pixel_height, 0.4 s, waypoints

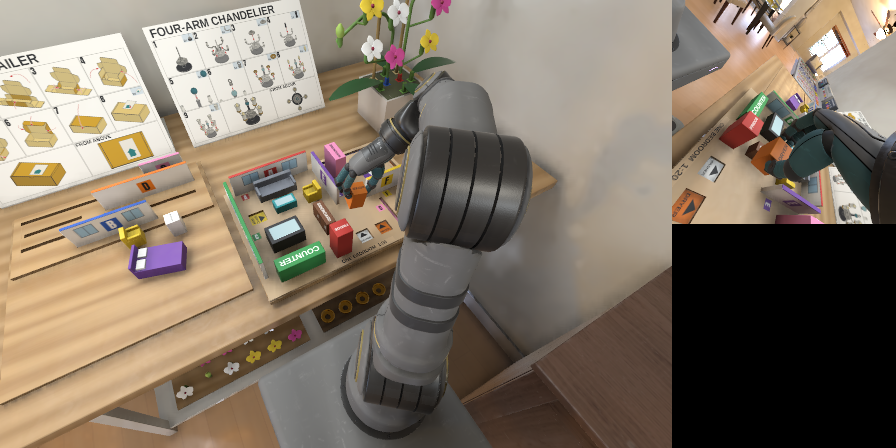R 42 467 430, -13 99 6, -94 -10 -32, 25, tips 13 20 105, 17 57 105, 3 58 105. Base. Camera 613, 0 80 60, 100 0 0

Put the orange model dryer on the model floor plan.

R388206092500481501485t501513497i500492498m500496498 B500500500
